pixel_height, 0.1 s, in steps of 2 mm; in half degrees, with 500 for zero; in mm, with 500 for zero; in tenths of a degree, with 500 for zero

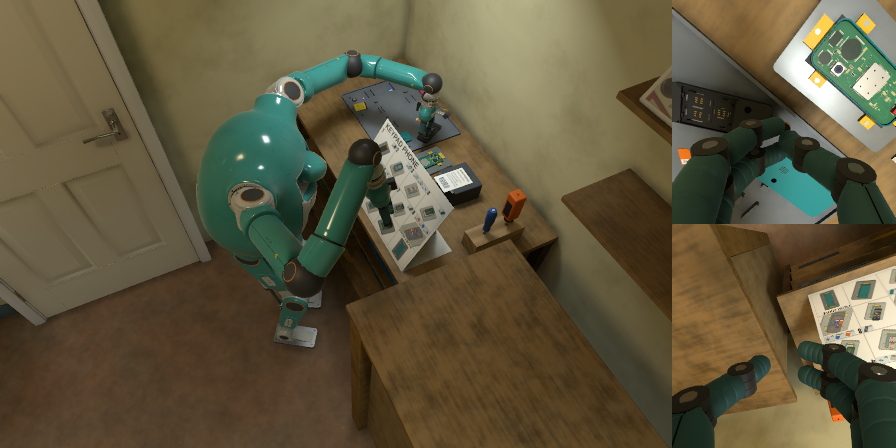R 99 1039 757, 26 97 -1, -12 4 99, 22, tips 0 -20 145, 12 19 146, -12 19 147. L 295 1384 1401, 0 100 0, -46 0 -89, 0, tips 0 4 145, 12 -8 147, -12 -4 146. Base. Camera 2275, -2 82 58, 100 3 0

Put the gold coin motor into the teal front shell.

R387216618500500500501t500500500i500499500m500500500 L428137445500540500500t500494497i500507497m500503499 B500500500
